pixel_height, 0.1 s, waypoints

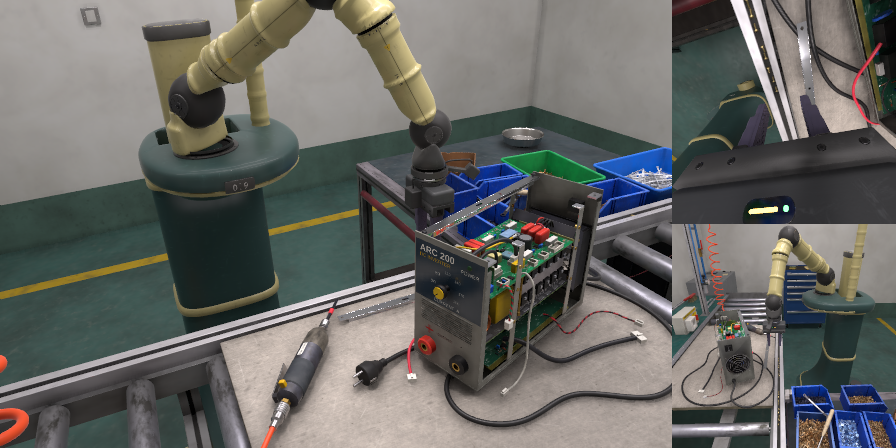R 154 512 917, 0 100 -1, 35 -1 -94, 45. Camera 670, -3 46 89, 100 6 0

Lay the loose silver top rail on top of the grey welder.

R417250149500498500500
